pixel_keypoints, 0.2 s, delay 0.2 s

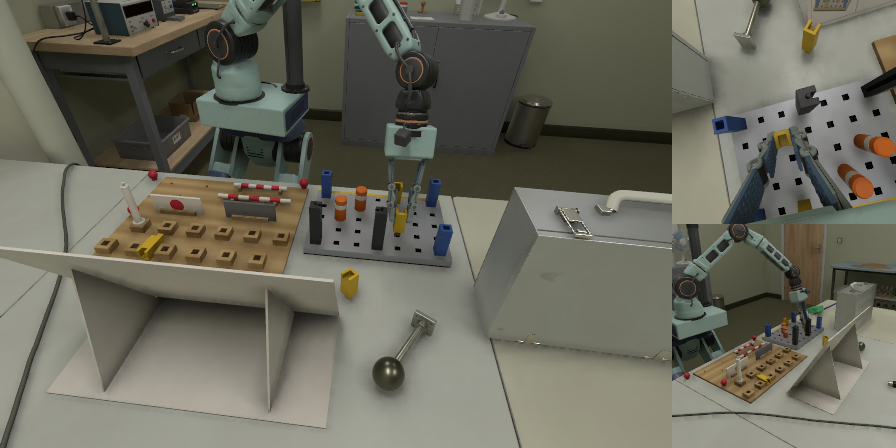R 142 -27 753, -4 93 35, -99 -7 8, 23. Base. Camera 533, 3 -78 -63

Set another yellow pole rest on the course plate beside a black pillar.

R569405509570486509556485508
